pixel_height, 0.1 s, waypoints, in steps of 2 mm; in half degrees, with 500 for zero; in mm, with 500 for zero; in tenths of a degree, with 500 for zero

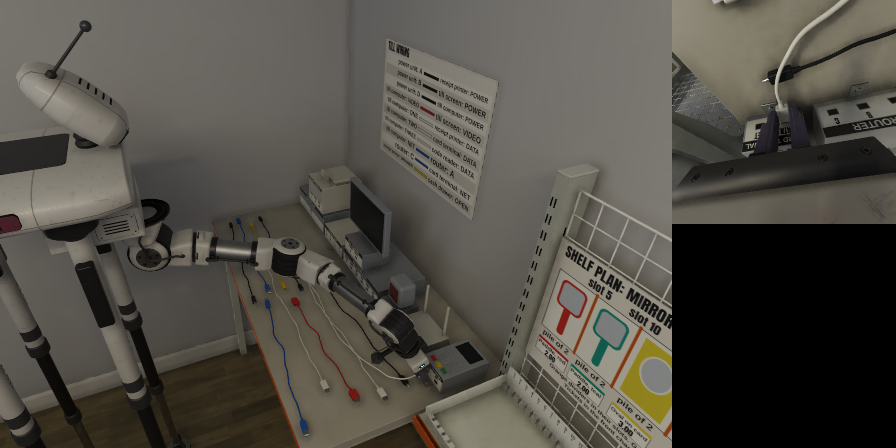R 229 1012 827, 37 91 17, -41 0 91, 16. Base. Camera 1850, 0 55 84, 100 0 0

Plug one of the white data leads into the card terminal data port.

R422367419500502498485 B500500500
